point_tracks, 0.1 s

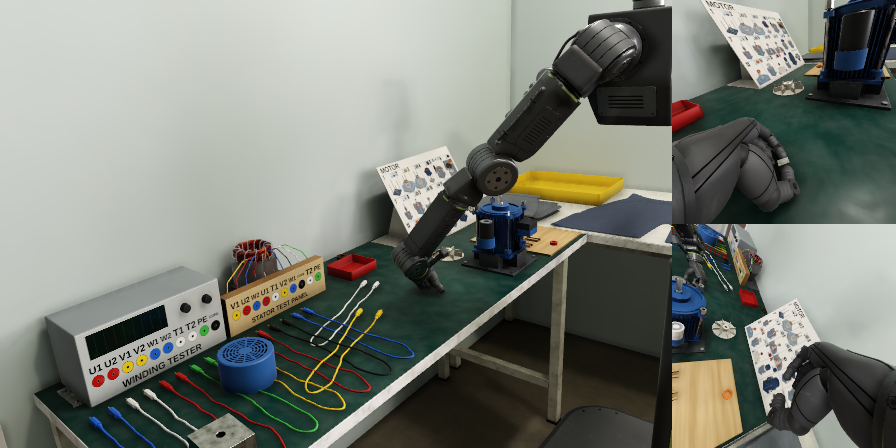R 593 -286 1800, 8 95 30, -100 6 8, 10, tips 14 23 90, 15 56 92, 5 36 62, -9 34 56, -18 32 50. L 284 177 1476, 61 73 30, 11 30 -95, 4, tips 15 -27 90, 15 -49 91, 6 -37 57, -8 -33 52, -18 -33 47. Base. Camera 627, -8 -95 -29
0: (515.8, 98.9, 1.765)
1: (520.0, 135.7, 1.799)
2: (510.6, 136.4, 1.802)
3: (0.014, 0.023, 0.090)
4: (0.015, 0.056, 0.092)
5: (0.005, 0.036, 0.062)
6: (-0.009, 0.034, 0.056)
7: (-0.018, 0.032, 0.050)
10: (415.4, 257.0, 1.439)
11: (441.7, 290.7, 1.464)
12: (439.1, 287.0, 1.487)
13: (0.015, -0.027, 0.090)
14: (0.015, -0.049, 0.091)
15: (0.006, -0.037, 0.057)
16: (-0.008, -0.033, 0.052)
17: (-0.018, -0.033, 0.047)
base: (0.000, 0.000, 0.000)

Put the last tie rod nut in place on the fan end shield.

3: (0.014, 0.022, 0.090)
4: (0.014, 0.056, 0.092)
10: (414.8, 255.6, 1.438)
11: (441.0, 289.0, 1.464)
12: (438.8, 285.8, 1.484)
13: (0.015, -0.029, 0.089)
14: (0.016, -0.047, 0.091)
15: (0.006, -0.037, 0.056)
16: (-0.008, -0.034, 0.050)
17: (-0.018, -0.033, 0.045)
